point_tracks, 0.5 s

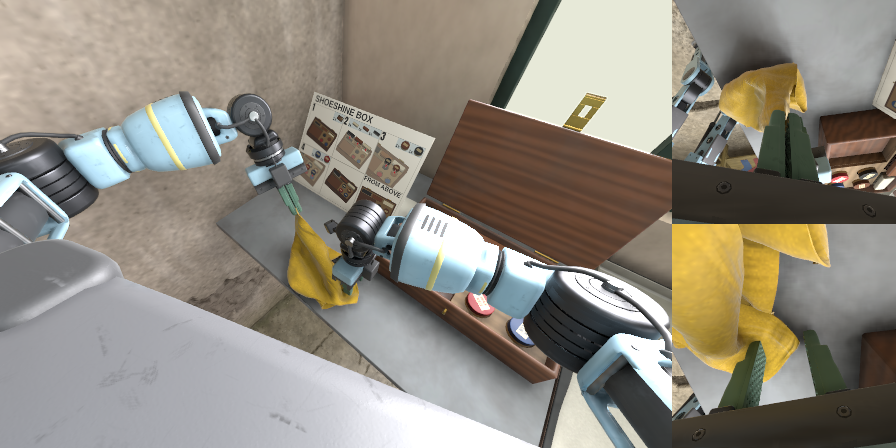R 42 140 597, -1 66 75, 60 -60 53, 36. L -93 -37 568, 30 77 56, 86 -48 19, 2. Base. Head 20 50. Camera 562, 0 -64 -77
0: (356.5, 253.2, 0.507)
1: (345.9, 290.4, 0.582)
2: (359.0, 273.4, 0.612)
10: (270.1, 158.5, 0.501)
11: (298.2, 204.6, 0.570)
12: (289.6, 209.1, 0.566)
base: (0.000, 0.000, 0.000)
head: (0.349, 0.873)

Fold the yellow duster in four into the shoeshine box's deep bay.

0: (355.7, 255.4, 0.511)
1: (348.5, 288.2, 0.593)
2: (355.5, 279.1, 0.609)
10: (270.2, 158.7, 0.501)
11: (297.9, 204.9, 0.571)
12: (290.0, 209.0, 0.567)
